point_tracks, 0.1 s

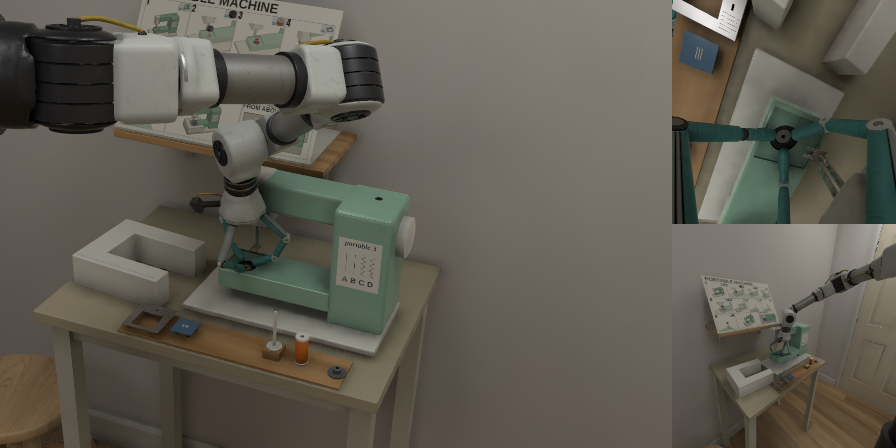R -173 96 1703, -1 79 61, 43 -55 72, 23, tips 0 -18 167, 16 9 168, -16 9 167. Base. Camera 1757, 6 -88 -47
0: (242.4, 223.4, 1.629)
1: (240.1, 279.0, 1.687)
2: (251.3, 265.8, 1.718)
3: (0.000, -0.018, 0.167)
4: (0.016, 0.009, 0.168)
5: (-0.016, 0.009, 0.167)
base: (0.000, 0.000, 0.000)

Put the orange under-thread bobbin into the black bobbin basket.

0: (237.4, 220.6, 1.611)
1: (234.8, 277.3, 1.668)
2: (246.7, 263.2, 1.701)
3: (0.000, -0.021, 0.169)
5: (-0.016, 0.009, 0.168)
